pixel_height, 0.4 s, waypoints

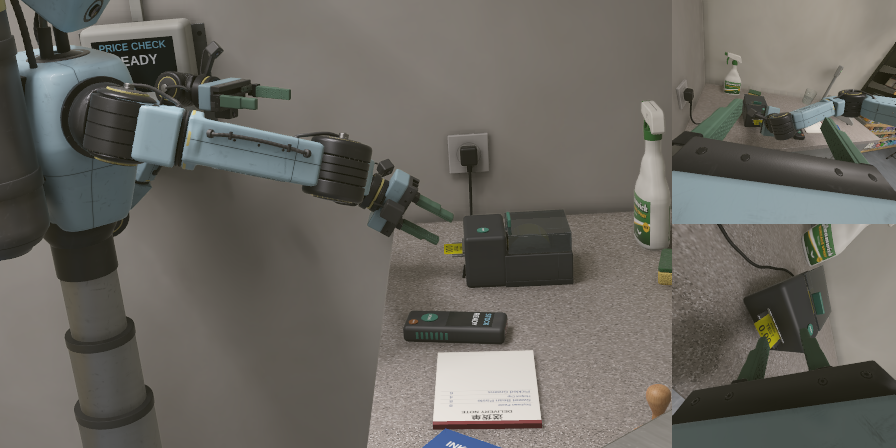R 129 644 1696, 84 54 -7, 53 -83 -18, 44. L -167 402 1815, 88 7 -46, -46 -10 -88, 110. Camera 747, -3 34 94, 100 10 0

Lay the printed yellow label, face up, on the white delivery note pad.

R432242070485494486500 L267098345
